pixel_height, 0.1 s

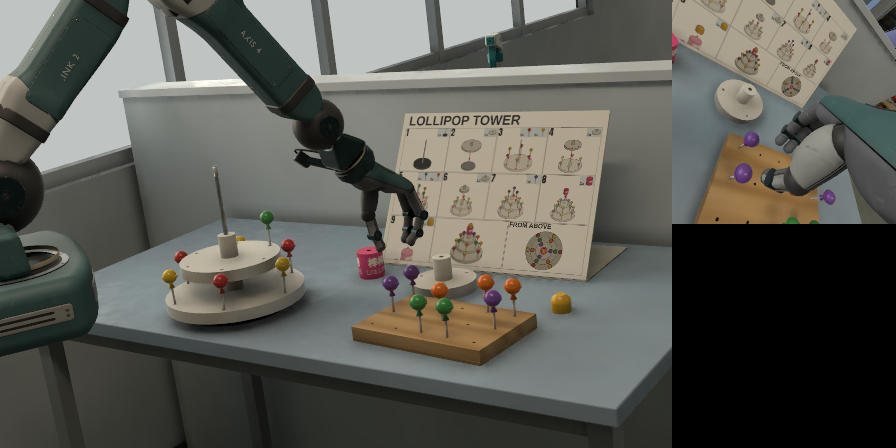R 32 452 1558, 0 100 -1, 87 1 49, 34, tips 15 22 124, 21 71 125, 4 71 125. Base. Camera 598, -3 26 97, 99 13 0

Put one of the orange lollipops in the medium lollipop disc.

R420255125500511500499t500500500i500500500m500500500 B500500500
